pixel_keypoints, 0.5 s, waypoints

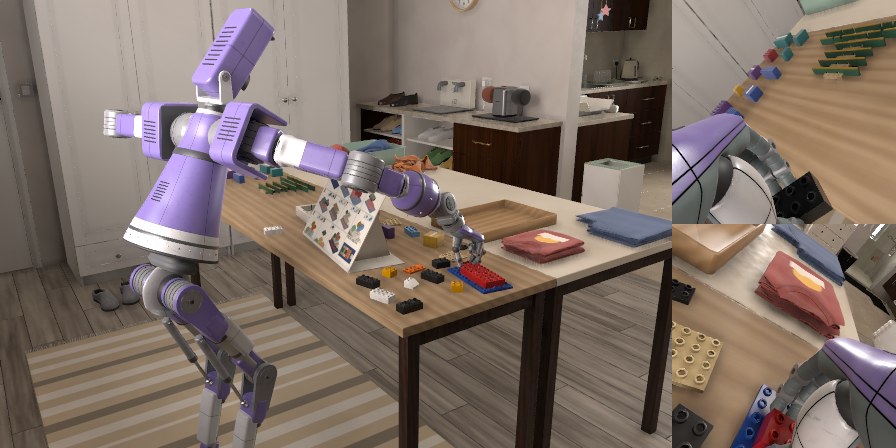R 389 115 1827, 3 95 31, 93 -13 33, 26, tips 15 24 124, 24 66 125, 7 66 125, -10 44 55. L -498 -193 2434, 3 95 30, 4 30 -95, 26, tips 15 -27 124, 24 -67 125, 6 -67 125, -10 -43 56. Base. Camera 1498, -3 -95 -30

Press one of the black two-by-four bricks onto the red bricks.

R630492498620552497637547499t500494500i500506500m500506500r500500500 L371381500373428503375425497t502470489i498515495m499514494r500500500 B500500500
